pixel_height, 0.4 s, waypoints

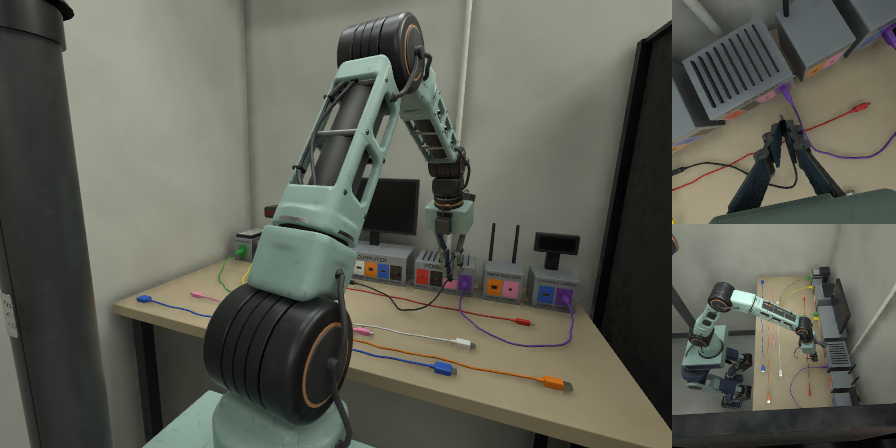R 294 268 794, 19 95 24, 80 -1 -60, 11. Base. Camera 363, 0 19 98, 100 -2 0

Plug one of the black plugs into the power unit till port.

R434275066500473501489 B500500500
